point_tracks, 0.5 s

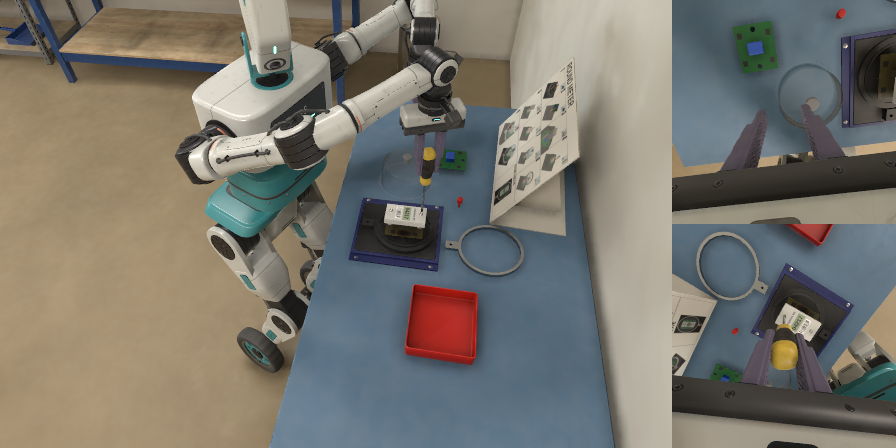R 208 -131 1196, 5 67 74, -99 15 -7, 29. L 219 -280 1413, 5 66 75, -20 74 -64, 50. Base. Camera 1057, -5 -66 -75
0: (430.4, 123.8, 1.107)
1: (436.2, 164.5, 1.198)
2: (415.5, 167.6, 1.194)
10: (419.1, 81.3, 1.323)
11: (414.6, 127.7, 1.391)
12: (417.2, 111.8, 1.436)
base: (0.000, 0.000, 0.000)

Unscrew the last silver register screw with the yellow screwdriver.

0: (430.3, 124.4, 1.106)
1: (428.7, 169.0, 1.190)
2: (423.0, 164.3, 1.202)
10: (419.1, 81.4, 1.324)
11: (414.5, 127.7, 1.391)
12: (417.1, 111.9, 1.436)
